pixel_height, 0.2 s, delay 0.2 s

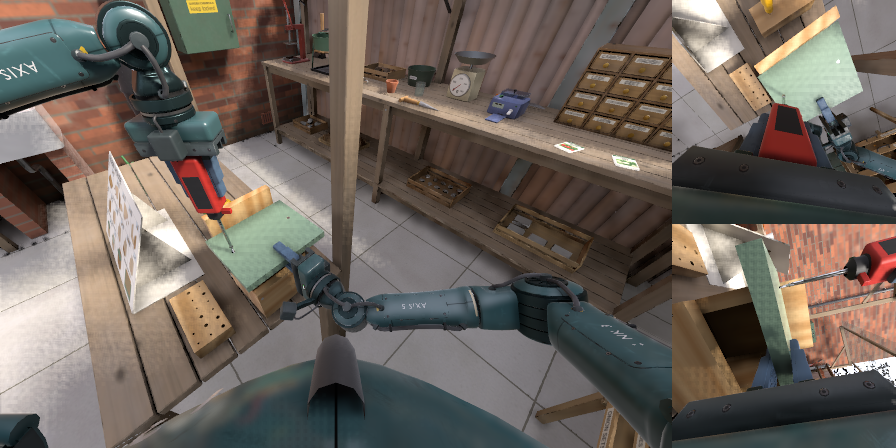R -124 422 347, -73 1 69, -1 -100 0, 18. L -226 247 343, 1 100 0, 100 -1 2, 42. Base. Head 0 44. Camera 631, 0 70 72, 100 0 0

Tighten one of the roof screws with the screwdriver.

R280251210501499497482 L206188384500501500490 B500500500
